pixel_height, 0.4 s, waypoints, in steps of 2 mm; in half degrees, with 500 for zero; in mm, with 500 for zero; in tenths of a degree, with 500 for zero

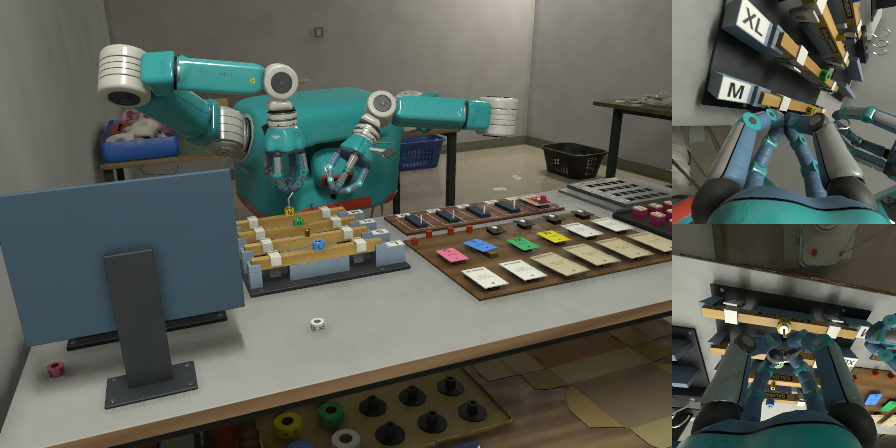R -115 300 1120, 0 100 0, 96 0 -29, 14, tips 0 -14 124, 14 0 123, 0 13 123, -14 0 123. L -11 324 1175, -49 71 -51, 17 -50 -85, 3, tips 0 8 122, 8 0 121, 0 -8 122, -8 0 122. Base. Camera 1241, -1 33 94, 100 4 0

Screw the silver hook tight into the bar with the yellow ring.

R287185471500508500501t500500500i502500501m500501500r501500500 L336187459499501500497t500497499i498500498m500502499r503500499
